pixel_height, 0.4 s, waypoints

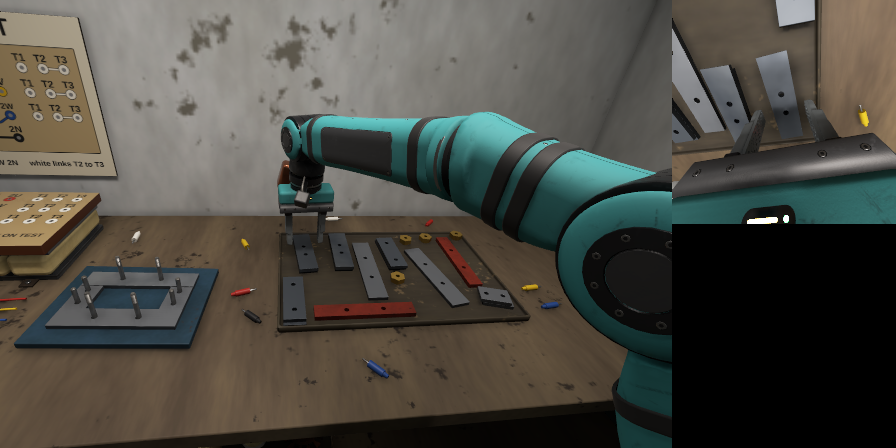R -41 408 666, 1 100 0, -98 1 -21, 56. Camera 465, 3 48 87, 100 -7 0

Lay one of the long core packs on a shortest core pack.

R304247029
